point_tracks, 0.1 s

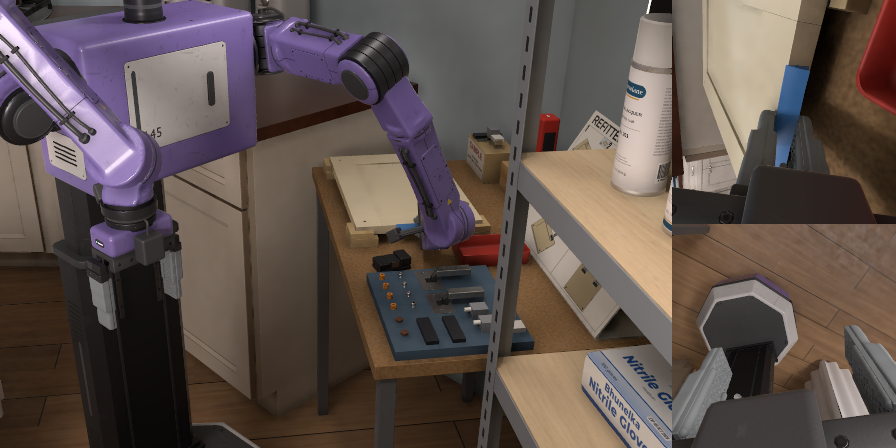R -262 105 1071, -1 90 44, -67 32 -66, 94. L 178 5 1648, -13 3 99, 6 100 -2, 16. Base. Camera 1548, 1 -90 -44
0: (130.4, 221.0, 1.018)
1: (174.2, 285.3, 1.109)
2: (103.0, 318.1, 1.033)
10: (435.6, 223.7, 1.529)
11: (421.4, 234.2, 1.648)
12: (420.3, 216.7, 1.649)
base: (0.000, 0.000, 0.000)

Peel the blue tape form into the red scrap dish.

0: (130.6, 220.9, 1.018)
1: (174.3, 285.2, 1.109)
2: (103.2, 318.1, 1.033)
10: (438.3, 223.3, 1.514)
11: (423.7, 233.9, 1.632)
12: (422.6, 217.3, 1.633)
base: (0.000, 0.000, -0.001)
